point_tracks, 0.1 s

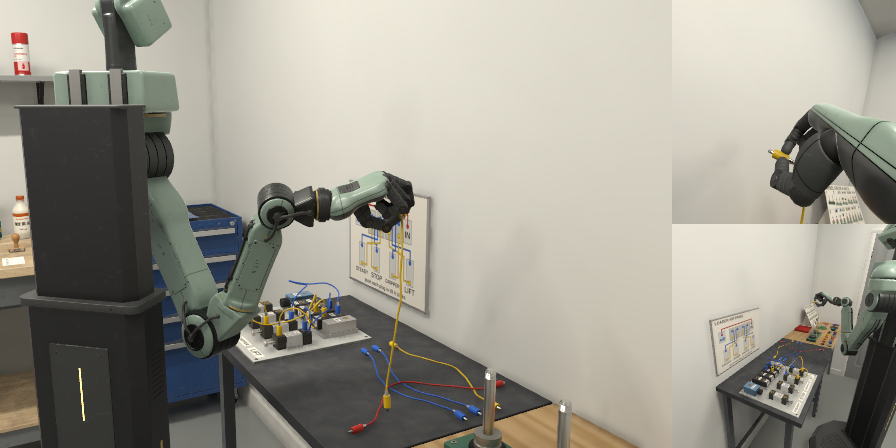R 139 -14 1281, 77 52 38, 63 -73 -28, 0, tips 25 41 128, 25 67 131, 8 54 75, -14 52 67. Base. Camera 651, 0 -98 -19
0: (359.5, 183.4, 1.235)
1: (401.8, 219.8, 1.284)
2: (408.5, 212.3, 1.278)
3: (0.025, 0.041, 0.128)
4: (0.025, 0.067, 0.131)
5: (0.008, 0.054, 0.075)
6: (-0.014, 0.052, 0.067)
base: (0.000, 0.000, 0.000)

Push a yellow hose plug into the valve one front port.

0: (360.0, 182.3, 1.252)
1: (401.5, 218.1, 1.301)
2: (408.0, 210.8, 1.296)
3: (0.025, 0.049, 0.125)
4: (0.026, 0.061, 0.128)
6: (-0.014, 0.052, 0.068)
